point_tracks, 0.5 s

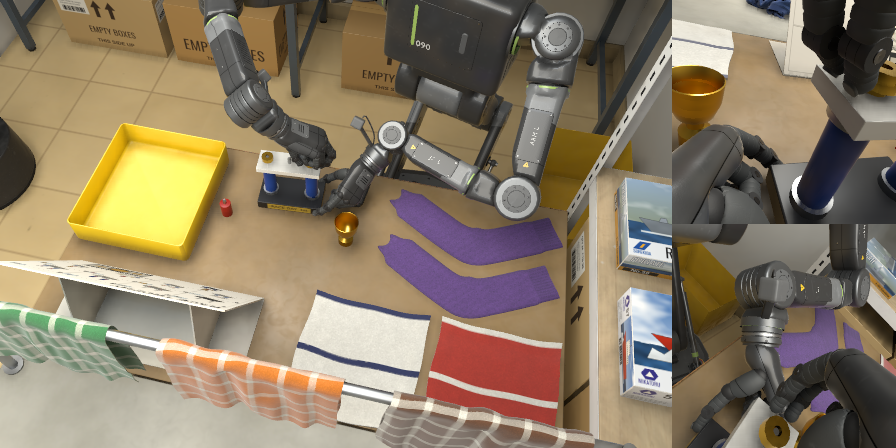R -55 -137 1298, 3 53 84, 100 -2 -2, 30, tips 15 24 124, 24 69 125, 7 70 125, -10 40 66, -21 39 60. L -38 -64 1411, -77 27 58, 11 -84 54, 50, tips 15 -3 125, 16 -91 125, 6 -45 63, -10 -43 56, -22 -41 51. Base. Camera 1173, 1 -54 -84
0: (305.6, 122.6, 1.197)
1: (297.9, 160.2, 1.299)
2: (321.1, 159.6, 1.298)
3: (0.015, 0.024, 0.124)
4: (0.024, 0.069, 0.125)
5: (0.007, 0.070, 0.125)
6: (-0.010, 0.040, 0.066)
7: (-0.021, 0.039, 0.060)
10: (359.3, 180.2, 1.342)
11: (320.9, 184.0, 1.430)
12: (317.1, 208.2, 1.392)
13: (0.015, -0.003, 0.125)
14: (0.016, -0.091, 0.125)
15: (0.006, -0.045, 0.063)
16: (-0.010, -0.043, 0.056)
17: (-0.022, -0.041, 0.051)
base: (0.000, 0.000, 0.000)

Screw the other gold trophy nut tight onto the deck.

0: (305.6, 122.6, 1.197)
1: (300.9, 160.2, 1.299)
2: (318.1, 159.8, 1.298)
3: (0.015, 0.030, 0.124)
4: (0.024, 0.062, 0.125)
5: (0.007, 0.062, 0.125)
10: (359.0, 180.1, 1.342)
11: (320.3, 186.4, 1.426)
12: (317.3, 205.5, 1.396)
13: (0.018, -0.038, 0.121)
14: (0.018, -0.054, 0.120)
